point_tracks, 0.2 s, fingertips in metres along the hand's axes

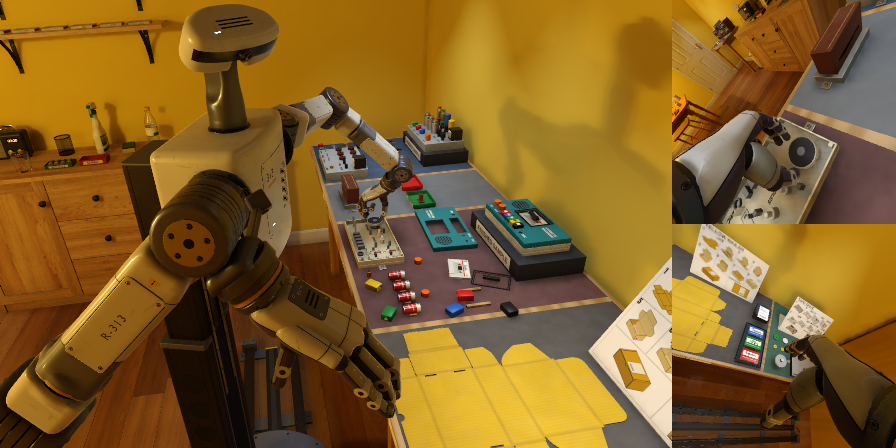R -4 169 524, 5 88 48, 99 3 -16, 96, tips 15 -12 123, 21 106 124, 4 106 125, -13 107 122, -28 104 102. L 135 -33 1752, 6 87 50, 92 15 -37, 44, tips 15 -17 124, 24 -76 126, 6 -76 125, -10 -40 65, -21 -39 60. Base. Camera 891, -5 -88 -48
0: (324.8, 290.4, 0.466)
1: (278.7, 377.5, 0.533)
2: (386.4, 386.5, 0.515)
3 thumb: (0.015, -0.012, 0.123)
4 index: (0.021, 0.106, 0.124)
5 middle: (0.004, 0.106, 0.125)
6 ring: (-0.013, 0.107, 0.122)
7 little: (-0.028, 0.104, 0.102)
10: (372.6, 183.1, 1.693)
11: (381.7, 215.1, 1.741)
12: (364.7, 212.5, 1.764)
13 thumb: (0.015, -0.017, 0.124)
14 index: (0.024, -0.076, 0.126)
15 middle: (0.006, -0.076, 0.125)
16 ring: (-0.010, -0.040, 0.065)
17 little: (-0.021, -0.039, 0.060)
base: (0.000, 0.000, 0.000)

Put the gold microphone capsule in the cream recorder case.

0: (324.7, 290.9, 0.466)
1: (278.6, 377.9, 0.533)
2: (386.4, 387.0, 0.514)
10: (372.1, 188.3, 1.652)
11: (379.0, 220.8, 1.701)
12: (366.2, 218.2, 1.722)
13 thumb: (0.015, -0.024, 0.124)
14 index: (0.024, -0.068, 0.126)
15 middle: (0.006, -0.068, 0.125)
16 ring: (-0.010, -0.040, 0.066)
